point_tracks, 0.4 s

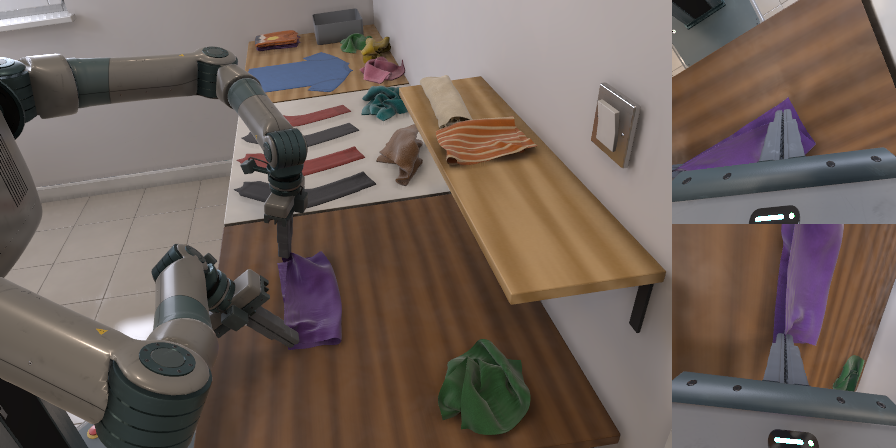R -86 215 1030, 65 54 54, 74 -59 -31, 2. L -114 59 1215, -6 79 60, 25 -57 78, 2. Base. Camera 1528, -11 -82 -56
0: (242.0, 308.1, 0.965)
1: (285.1, 340.0, 1.033)
2: (293.3, 333.9, 1.026)
10: (284.1, 205.6, 1.142)
11: (285.4, 246.5, 1.223)
12: (282.2, 252.5, 1.206)
base: (0.000, 0.000, 0.000)

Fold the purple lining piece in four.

0: (242.0, 308.1, 0.965)
1: (285.3, 339.7, 1.033)
2: (293.1, 334.0, 1.026)
10: (280.8, 216.2, 1.158)
11: (282.4, 255.4, 1.240)
12: (278.8, 262.4, 1.220)
